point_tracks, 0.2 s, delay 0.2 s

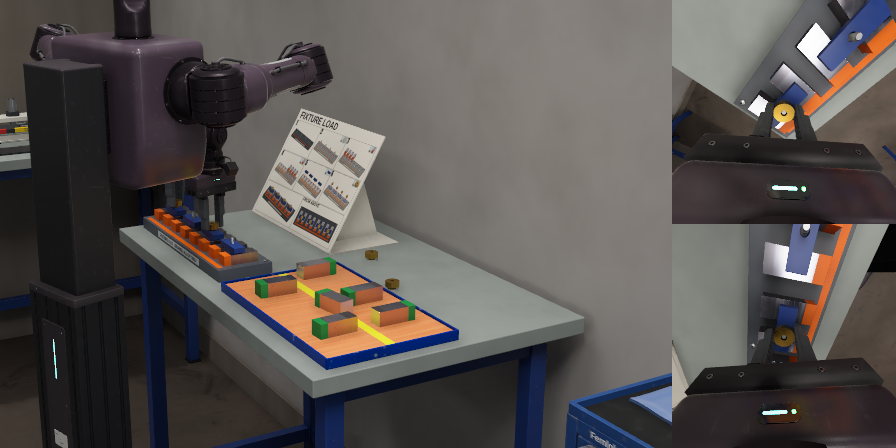R -283 -2 2436, 0 96 29, -72 20 -67, 29. L -397 -59 2631, 0 96 28, -43 25 -87, 28. Base. Camera 744, 0 -96 -28
0: (209.3, 171.1, 2.402)
1: (219.7, 219.9, 2.452)
2: (202.8, 224.2, 2.420)
10: (172.5, 151.7, 2.597)
11: (169.2, 201.5, 2.610)
12: (180.0, 196.9, 2.652)
base: (0.000, 0.000, 0.000)

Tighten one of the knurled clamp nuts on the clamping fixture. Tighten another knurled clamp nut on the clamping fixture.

0: (208.9, 171.4, 2.402)
1: (221.0, 219.9, 2.455)
2: (200.5, 225.0, 2.416)
10: (172.4, 151.8, 2.597)
11: (167.8, 202.1, 2.605)
12: (181.3, 196.5, 2.656)
